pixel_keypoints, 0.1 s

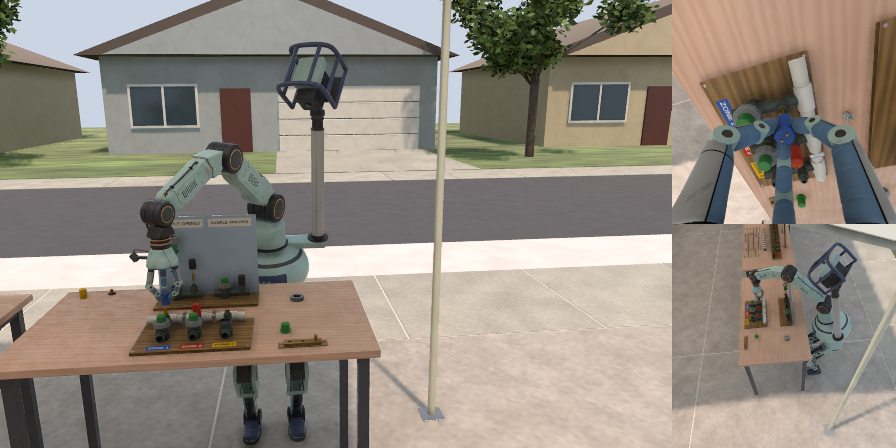R -514 213 1562, 1 97 23, 63 -19 75, 20, tips 0 -18 147, 17 9 146, -15 8 147. Base. Camera 685, -1 -97 -23

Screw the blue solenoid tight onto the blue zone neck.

R325551500326610504332606496t500508497i492495496m510493495 B500500500
